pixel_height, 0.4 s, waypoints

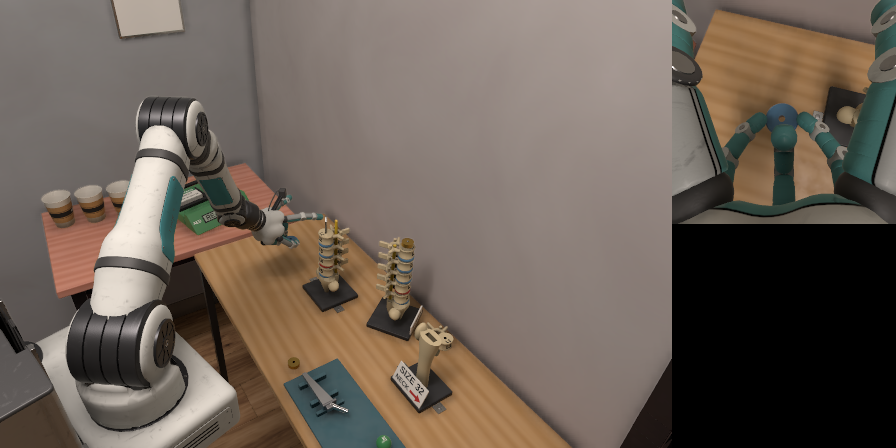R -124 826 1153, 52 68 52, 3 59 -81, 90, tips 0 -115 132, 103 -33 136, 13 19 147, 12 -17 93, -28 -8 149. Base. Camera 963, 0 56 83, 100 -1 0

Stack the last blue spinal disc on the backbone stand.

R297219251501497499497t500500500i499500501m497497498r500500500l504502499 B500500500
